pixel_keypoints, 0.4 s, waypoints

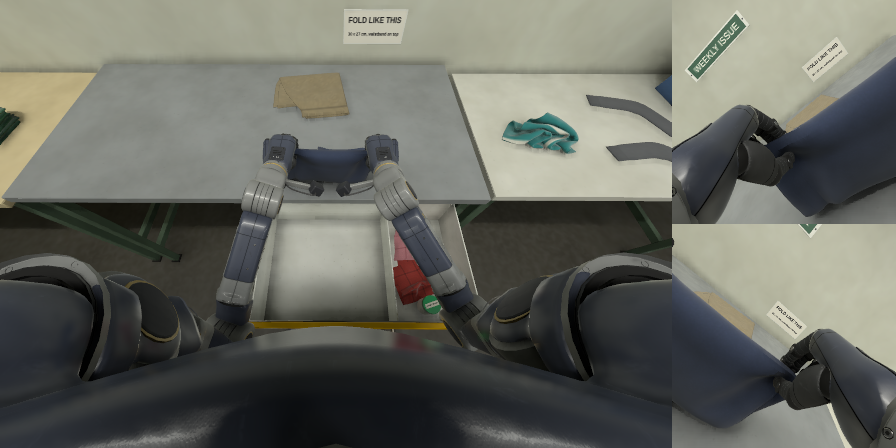R 95 -191 630, 0 -16 99, -7 -98 -16, 2, tips 17 43 122, 20 60 126, 4 60 126, -13 55 121, -27 56 109. L -120 -192 629, 0 -16 99, -7 98 16, 3, tips 17 -43 121, 21 -62 125, 4 -61 125, -13 -55 122, -28 -57 109. Base. Head 0 64. Camera 1476, 0 -43 -90

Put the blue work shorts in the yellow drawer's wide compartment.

R538496539532486529531479530t502520490i500484494m500492496r500499500l500500500 L449496539457485529458478529t501482491i499516494m500508497r500499500l500500500 B500500500
